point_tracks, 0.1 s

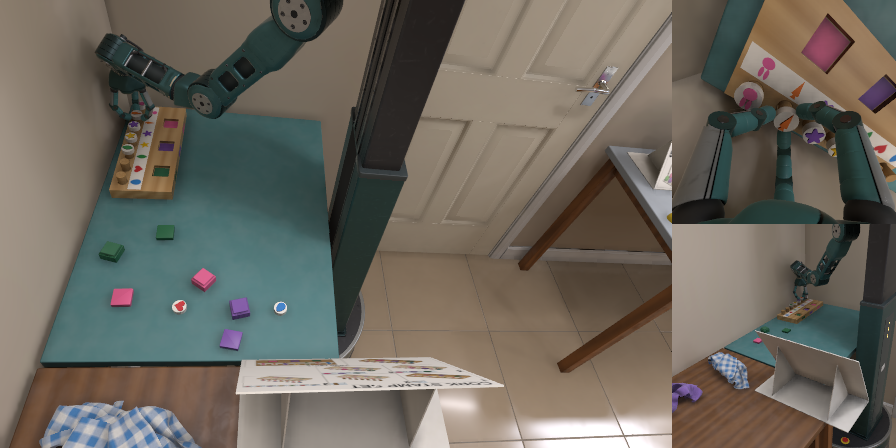R -574 -318 1250, -16 62 77, 18 78 -60, 28, tips 0 -20 151, 22 13 152, -18 10 152. Base. Camera 919, 16 -62 -77
0: (125.9, 75.1, 1.158)
1: (135.3, 106.8, 1.264)
2: (133.7, 117.3, 1.236)
3: (0.000, -0.020, 0.151)
4: (0.022, 0.013, 0.152)
5: (-0.018, 0.010, 0.152)
base: (0.000, 0.000, 0.000)

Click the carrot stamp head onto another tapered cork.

0: (125.3, 72.3, 1.152)
1: (134.7, 104.7, 1.257)
2: (133.2, 114.8, 1.230)
4: (0.020, 0.011, 0.152)
5: (-0.016, 0.010, 0.152)
